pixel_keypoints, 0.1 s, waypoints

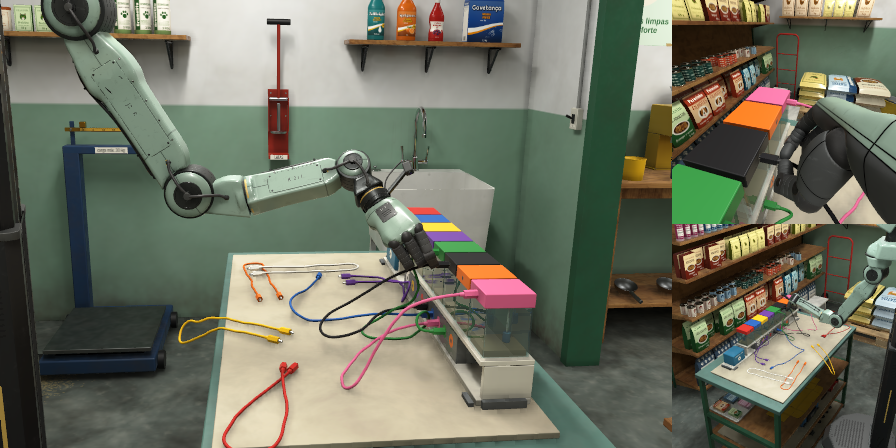R 191 85 1320, 55 81 19, 8 17 -98, 0, tips 20 46 130, 25 65 132, 9 54 76, -13 51 68. Base. Camera 595, 2 -97 -24

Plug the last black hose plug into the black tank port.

R568488501599559502601562502t508530478i507471477m500500501r500500501 B501500500
